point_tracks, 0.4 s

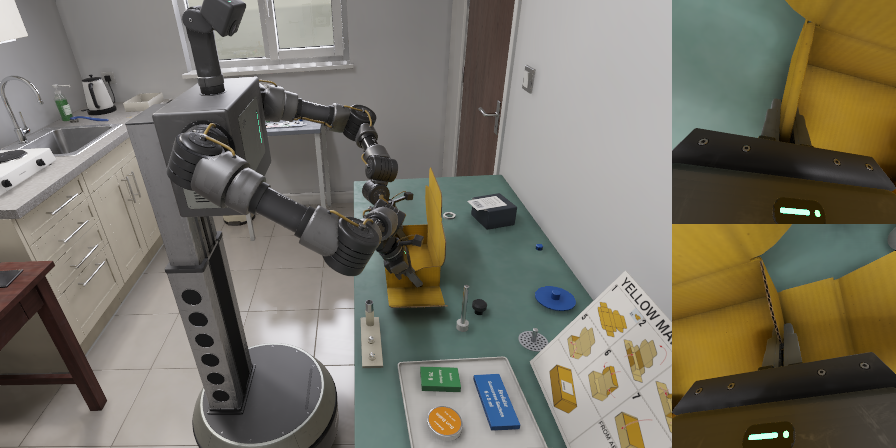R 241 169 1286, 60 70 38, -4 51 -86, 3. L 237 51 1484, 53 72 44, -1 53 -85, 11. Base. Camera 829, -7 -86 -50
0: (394.2, 252.9, 1.240)
1: (416.1, 278.0, 1.295)
2: (417.1, 282.7, 1.276)
10: (387.8, 212.0, 1.431)
11: (405.1, 240.5, 1.471)
12: (404.0, 235.4, 1.497)
base: (0.000, 0.000, 0.000)

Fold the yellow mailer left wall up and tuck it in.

0: (394.9, 256.8, 1.245)
1: (417.1, 281.4, 1.300)
2: (418.1, 286.4, 1.280)
10: (388.9, 218.4, 1.440)
11: (405.9, 245.7, 1.485)
12: (404.7, 240.7, 1.509)
base: (0.000, 0.000, -0.001)
